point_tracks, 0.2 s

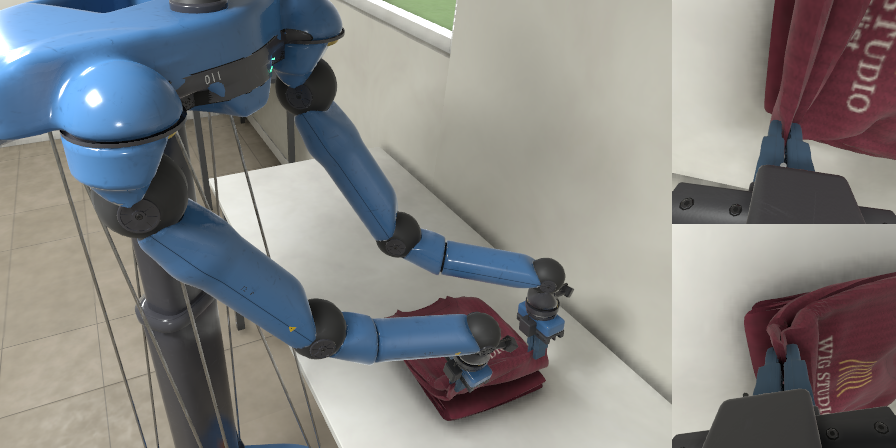R 266 344 1164, 0 64 77, -47 -68 56, 7. L 465 293 1243, 12 83 55, -42 -46 79, 7. Base. Camera 1050, 2 -83 -56
0: (468.2, 356.9, 1.071)
1: (461.3, 386.8, 1.156)
2: (453.9, 376.2, 1.172)
10: (540.3, 311.2, 1.178)
11: (531.4, 345.9, 1.254)
12: (539.6, 353.2, 1.233)
base: (0.000, 0.000, 0.000)

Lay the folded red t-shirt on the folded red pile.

0: (468.7, 362.3, 1.074)
1: (462.8, 392.7, 1.157)
2: (455.7, 382.4, 1.173)
10: (542.9, 317.6, 1.177)
11: (533.2, 351.5, 1.254)
12: (541.0, 358.8, 1.234)
